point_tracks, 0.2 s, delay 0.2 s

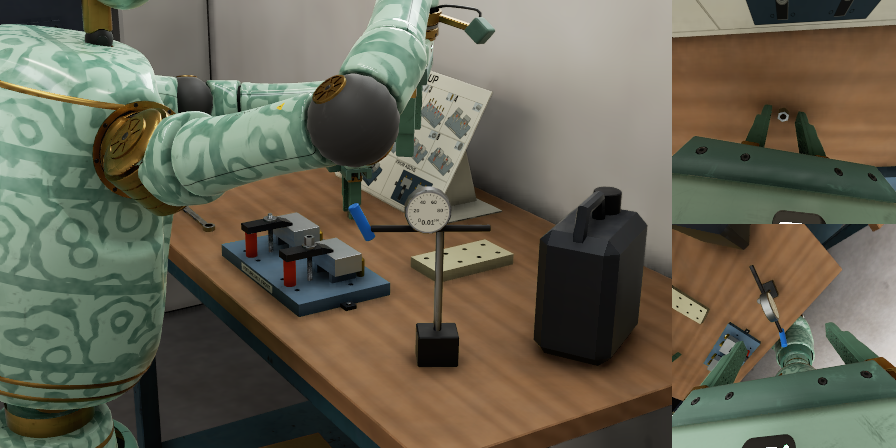R 90 -113 1381, 0 94 35, -14 35 -93, 110. L 28 -29 2053, 1 94 35, 24 34 -91, 34. Base. Camera 716, -1 -94 -35
0: (410.8, 34.7, 1.338)
1: (412.3, 117.6, 1.441)
2: (403.7, 146.6, 1.321)
10: (350.2, 144.5, 2.010)
11: (354.3, 212.3, 2.028)
12: (346.9, 202.6, 2.077)
base: (0.000, 0.000, 0.000)

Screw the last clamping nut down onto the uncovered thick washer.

0: (410.7, 34.7, 1.338)
1: (412.3, 117.6, 1.441)
2: (403.6, 146.6, 1.321)
10: (349.8, 146.2, 2.011)
11: (351.7, 210.8, 2.045)
12: (348.9, 207.2, 2.063)
